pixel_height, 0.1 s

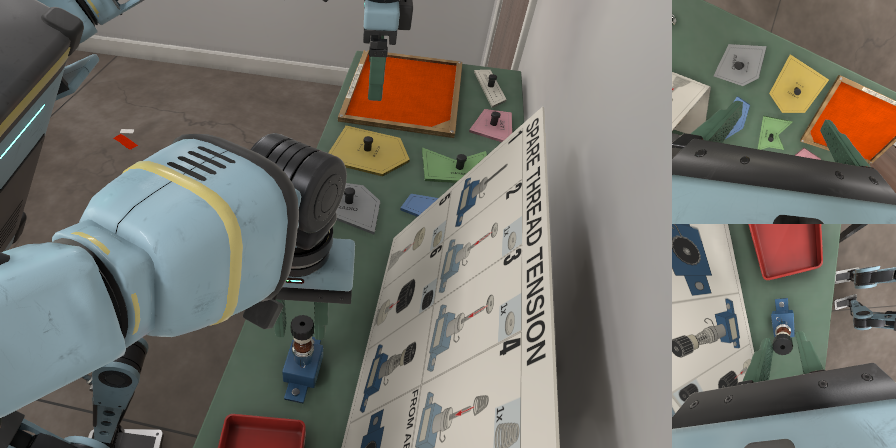R -26 509 364, 1 100 0, -100 1 7, 34. L 74 422 786, 0 100 0, 6 0 100, 110. Camera 602, 2 69 72, 100 -3 0

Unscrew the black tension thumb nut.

R299324093500505500484 L375072180
